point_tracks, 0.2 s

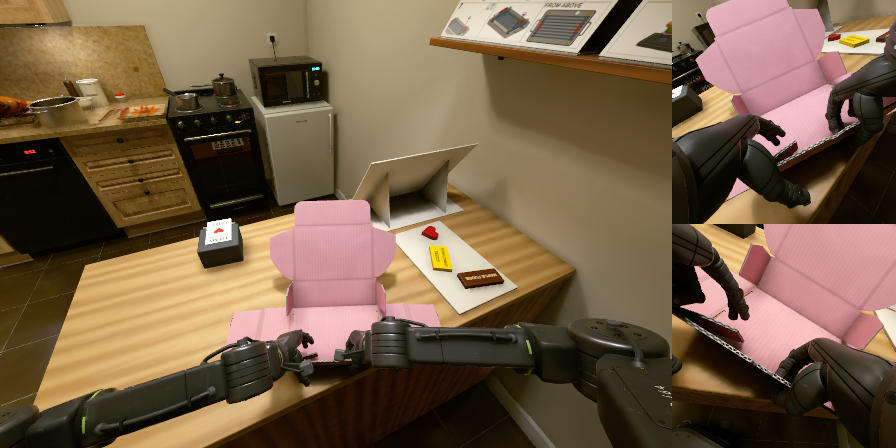R 34 312 601, -23 89 40, -5 -42 91, 12, tips 15 30 100, 19 53 104, 5 56 103, -8 35 53, -18 33 48. L -62 294 576, 36 76 54, 4 56 -83, 71, tips 13 0 105, 20 -87 105, 5 -81 105, -8 -34 52, -18 -33 47. Base. Head -4 39. Camera 1484, 0 -78 -63
0: (365.3, 323.7, 0.553)
1: (351.1, 370.2, 0.586)
2: (349.7, 357.4, 0.615)
3: (0.015, 0.030, 0.100)
4: (0.019, 0.053, 0.104)
5: (0.005, 0.056, 0.103)
6: (-0.008, 0.035, 0.053)
7: (-0.018, 0.033, 0.048)
10: (279.3, 330.0, 0.512)
11: (305.0, 383.5, 0.538)
12: (306.9, 341.1, 0.614)
13: (0.013, 0.000, 0.105)
14: (0.020, -0.087, 0.105)
15: (0.005, -0.081, 0.105)
16: (-0.008, -0.034, 0.052)
17: (-0.018, -0.033, 0.047)
base: (0.000, 0.000, 0.000)
head: (-0.067, 0.680)

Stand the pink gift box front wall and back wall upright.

0: (365.4, 324.8, 0.554)
1: (351.1, 369.1, 0.592)
2: (350.2, 361.0, 0.610)
3: (0.014, 0.033, 0.101)
4: (0.018, 0.043, 0.102)
5: (0.005, 0.045, 0.101)
6: (-0.008, 0.035, 0.051)
7: (-0.017, 0.033, 0.046)
10: (279.2, 330.7, 0.512)
11: (304.9, 384.1, 0.539)
12: (306.8, 341.7, 0.614)
13: (0.013, 0.002, 0.104)
14: (0.020, -0.082, 0.106)
15: (0.005, -0.082, 0.105)
16: (-0.008, -0.034, 0.055)
17: (-0.018, -0.033, 0.048)
